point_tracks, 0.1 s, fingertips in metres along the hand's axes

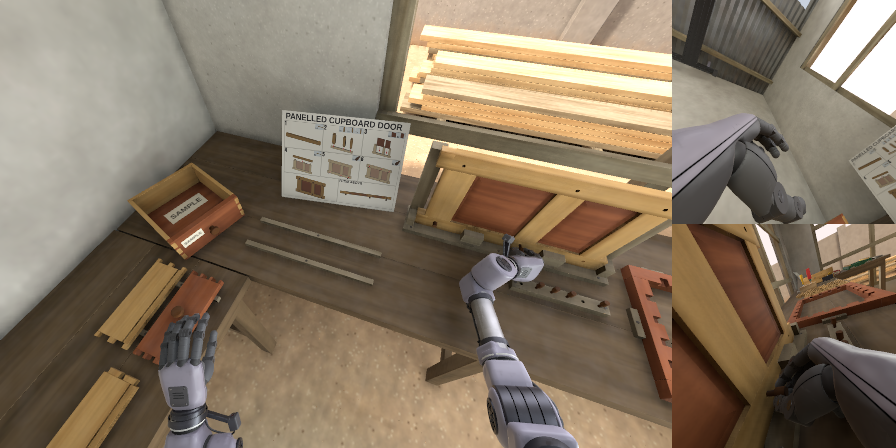R 562 83 810, 34 -30 89, 91 33 -24, 2, tips 14 39 123, 22 61 125, 5 51 124, -12 43 56, -28 41 51. L -271 220 557, -5 -69 72, 1 72 69, 62, tips 15 -8 124, 24 -85 125, 5 -86 125, -14 -86 122, -36 -86 109. Base. Head -3 54. Camera 752, 0 -59 -81
0: (531.0, 267.5, 0.703)
1: (514.7, 248.8, 0.813)
2: (522.3, 251.3, 0.808)
3 thumb: (0.014, 0.039, 0.123)
4 index: (0.022, 0.061, 0.125)
5 middle: (0.005, 0.051, 0.124)
6 ring: (-0.012, 0.043, 0.056)
7 little: (-0.028, 0.041, 0.051)
10: (185.8, 393.5, 0.471)
11: (212.5, 335.9, 0.586)
12: (199.0, 318.4, 0.529)
13 thumb: (0.015, -0.008, 0.124)
14 index: (0.024, -0.085, 0.125)
15 middle: (0.005, -0.086, 0.125)
16 ring: (-0.014, -0.086, 0.122)
17 little: (-0.036, -0.086, 0.109)
base: (0.000, 0.000, 0.000)
head: (-0.053, 0.941)

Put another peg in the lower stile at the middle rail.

0: (531.0, 264.6, 0.706)
1: (515.0, 246.3, 0.816)
2: (522.0, 248.5, 0.811)
3 thumb: (0.019, 0.059, 0.115)
4 index: (0.021, 0.043, 0.118)
5 middle: (0.005, 0.046, 0.122)
6 ring: (-0.012, 0.043, 0.055)
10: (186.2, 392.4, 0.472)
11: (212.8, 334.9, 0.586)
12: (199.3, 317.6, 0.529)
13 thumb: (0.015, -0.009, 0.124)
14 index: (0.024, -0.086, 0.125)
16 ring: (-0.014, -0.085, 0.122)
head: (-0.056, 0.941)
